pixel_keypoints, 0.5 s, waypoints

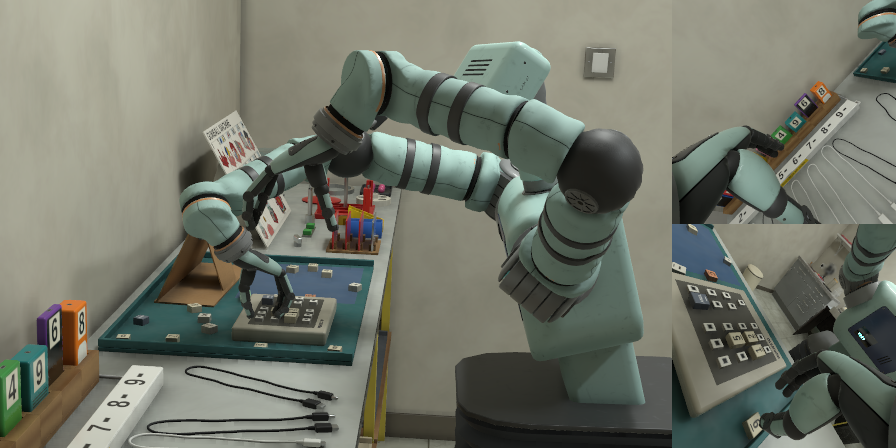R -118 142 1839, -2 97 23, 96 -4 28, 30, tips 13 18 105, 18 60 105, 4 61 105. L -54 -2 1386, -3 98 22, 100 5 -8, 81, tips 13 10 103, 18 -89 104, 3 -90 105. Base. Camera 616, 3 -98 -22

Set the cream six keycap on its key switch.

R426556498412662499439661496t500499500i500500500m500500499 L458352500496498500416493500 B500500500
